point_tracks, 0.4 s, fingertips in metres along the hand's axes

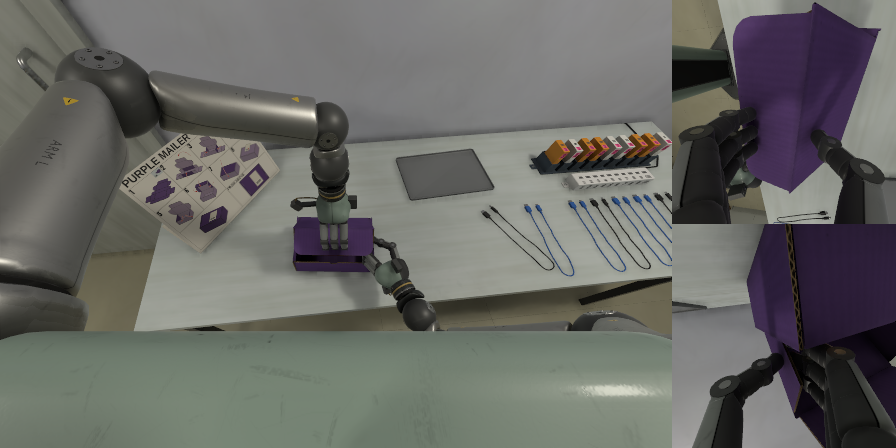R 106 53 764, -40 -71 58, -92 31 -25, 1, tips 0 -9 142, 23 9 146, 0 10 145, -23 11 145. L 0 22 687, 6 61 79, 4 -79 61, 61, tips 0 41 145, 23 -39 146, 0 -38 147, -23 -38 147. Base. Head 0 60. Camera 801, 0 -50 -87
0: (393.1, 275.3, 0.695)
1: (374.6, 239.9, 0.767)
2: (368.2, 242.3, 0.762)
3 thumb: (0.000, -0.009, 0.142)
4 index: (0.023, 0.009, 0.146)
5 middle: (0.000, 0.010, 0.145)
6 ring: (-0.023, 0.011, 0.145)
10: (332.1, 200.2, 0.592)
11: (335.6, 219.3, 0.712)
12: (334.5, 244.6, 0.662)
13 thumb: (0.000, 0.041, 0.145)
14 index: (0.023, -0.039, 0.146)
15 middle: (0.000, -0.038, 0.147)
16 ring: (-0.023, -0.038, 0.147)
base: (0.000, 0.000, 0.000)
head: (0.000, 1.048)

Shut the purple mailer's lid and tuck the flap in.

0: (400.4, 295.5, 0.659)
1: (383.2, 255.1, 0.734)
2: (369.4, 260.8, 0.723)
3 thumb: (0.000, -0.022, 0.144)
4 index: (0.023, 0.020, 0.146)
5 middle: (0.000, 0.020, 0.146)
6 ring: (-0.023, 0.019, 0.146)
10: (332.0, 200.3, 0.592)
11: (335.5, 219.3, 0.712)
12: (334.4, 244.7, 0.662)
14 index: (0.023, -0.039, 0.147)
15 middle: (0.000, -0.039, 0.147)
16 ring: (-0.023, -0.039, 0.147)
head: (0.003, 1.046)
